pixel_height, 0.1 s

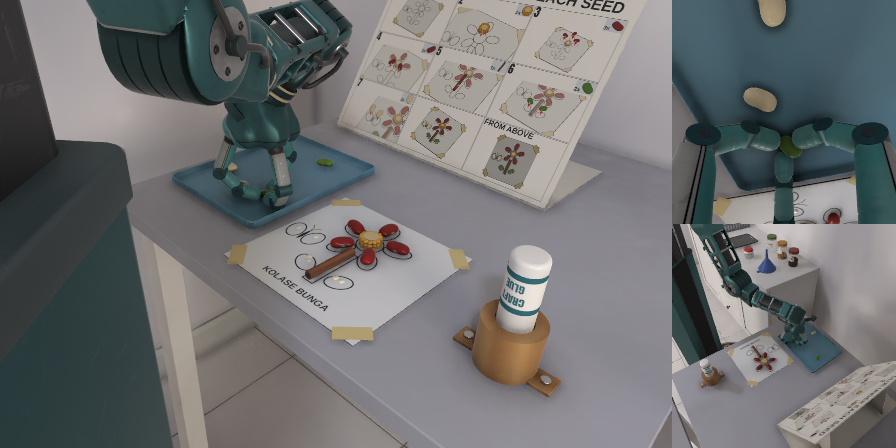R -88 365 661, 0 100 0, 100 0 2, 16, tips 0 -13 135, 16 9 135, -15 9 135. Base. Camera 366, 2 52 85, 100 -3 0

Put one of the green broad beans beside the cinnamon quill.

R264195009500500500485t500502499i495497497m504497497 B500500500
